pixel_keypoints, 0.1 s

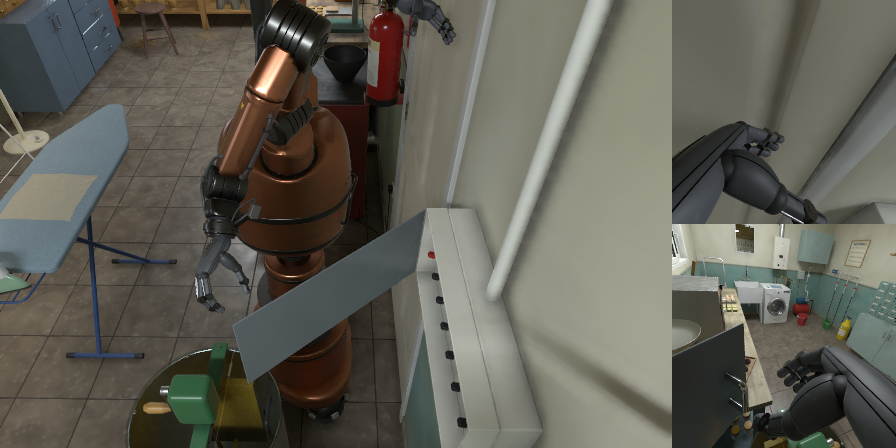R -191 136 863, 47 86 19, -70 49 -51, 46, tips 13 10 105, 18 69 105, 3 68 105, -11 69 102. L 218 -429 1054, 17 94 -28, -94 7 -34, 81, tips 13 10 103, 18 -89 104, 3 -89 105, -11 -90 102. Camera 2089, 0 -72 -69

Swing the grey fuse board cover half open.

R357512503406579505376612502t500500500i500500500m500500500r500500500 L583153500
